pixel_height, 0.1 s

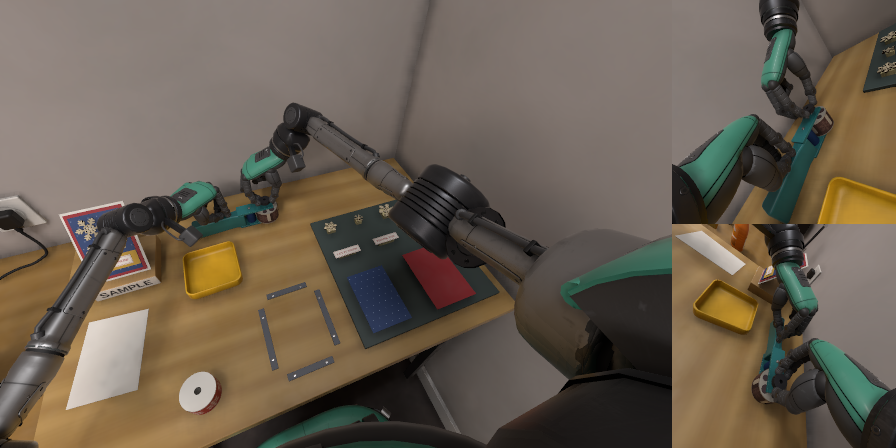R -159 491 494, -1 100 1, -99 -1 -11, 18, tips 16 30 124, 24 62 126, 6 63 126, -10 42 56, -22 42 51. L -253 505 453, 14 93 34, -35 37 -86, 0, tips 16 -43 117, 25 -51 126, 4 -41 120, -10 -42 60, -22 -40 55. Base. Camera 557, 2 76 65, 100 -3 0

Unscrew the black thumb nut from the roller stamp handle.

R263197065500500500501t500499500i500502500m500502500r500500500l500500501 L223221027496500501500t496504502i499503499m496489508l501500499 B500500500
